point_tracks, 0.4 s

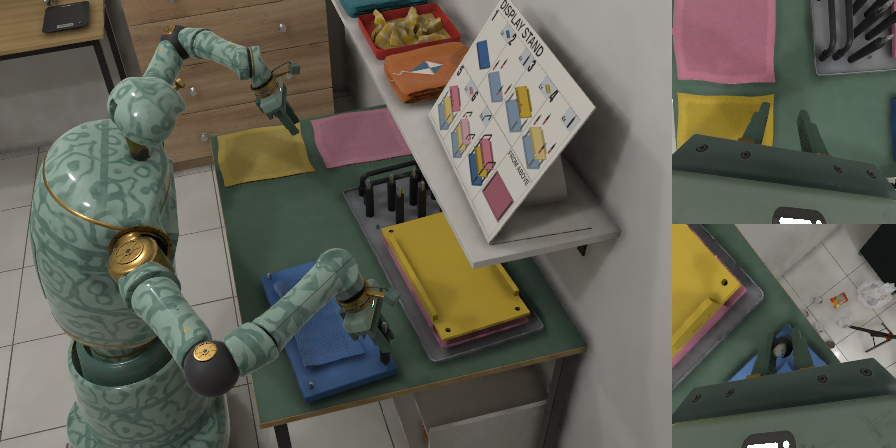R 100 231 1426, 47 71 52, -22 67 -71, 21. L -109 -258 1868, 49 63 60, 1 68 -73, 39. Base. Camera 1237, -7 -74 -67
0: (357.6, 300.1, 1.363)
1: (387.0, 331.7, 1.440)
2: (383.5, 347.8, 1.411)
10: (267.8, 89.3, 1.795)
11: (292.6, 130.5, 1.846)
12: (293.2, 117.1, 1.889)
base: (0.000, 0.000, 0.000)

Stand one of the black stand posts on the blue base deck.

0: (358.0, 303.4, 1.370)
1: (386.5, 338.6, 1.440)
2: (384.8, 346.7, 1.425)
10: (267.9, 89.3, 1.796)
11: (292.6, 130.5, 1.846)
12: (293.3, 117.1, 1.890)
